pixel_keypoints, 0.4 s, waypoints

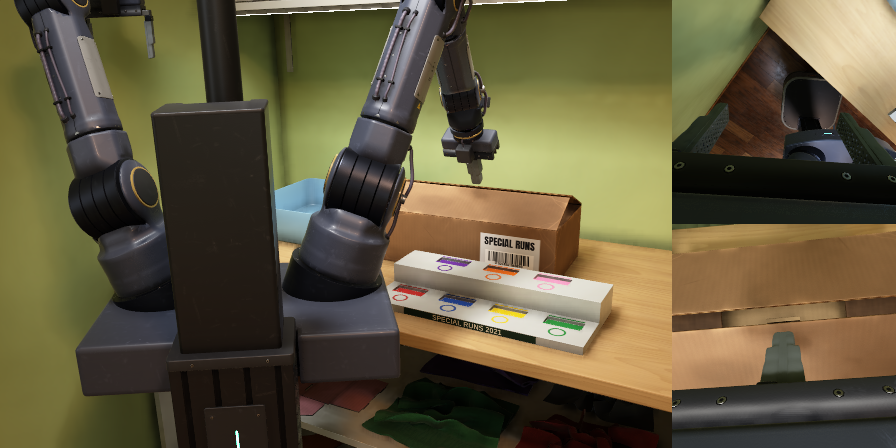R 313 -104 1499, 28 71 64, 85 12 -51, 0. L -444 -353 1395, 4 95 30, 100 -5 3, 110. Base. Camera 565, -4 -95 -30

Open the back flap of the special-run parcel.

R634386524638448522647449523 L278155500318243500255247500 B500500500
